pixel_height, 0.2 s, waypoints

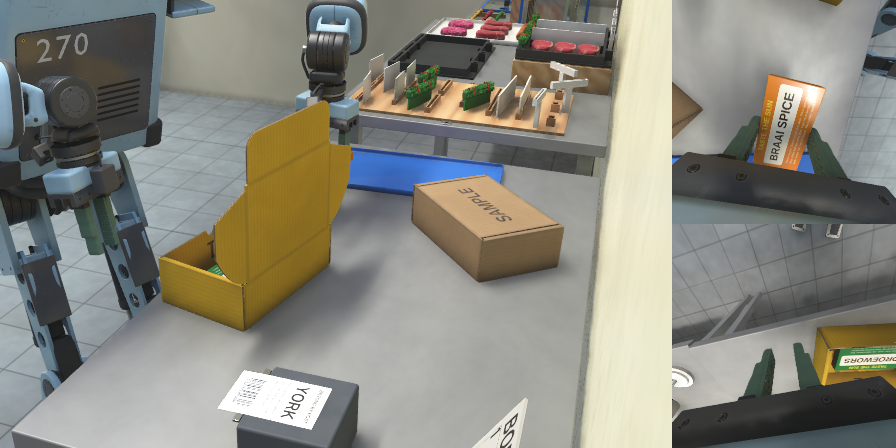R -330 528 1010, 18 98 -11, 36 4 93, 26. L -8 543 1401, 0 100 2, -87 -1 50, 60. Base. Camera 659, 1 44 90, 100 -2 0

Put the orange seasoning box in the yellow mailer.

R102241131500500500500 L314169117499496502498 B499500500
